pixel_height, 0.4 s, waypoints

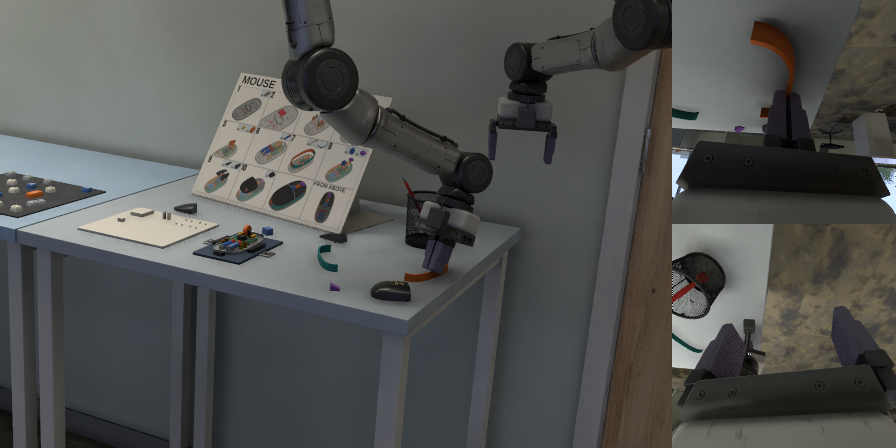R 370 345 1792, 0 100 0, 100 0 -8, 94. L 206 517 1615, -27 91 -30, 76 0 -65, 2. Base. Camera 542, 2 27 96, 100 -6 0

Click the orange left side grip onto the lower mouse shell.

R519153197 L434258036500500500498 B500500500
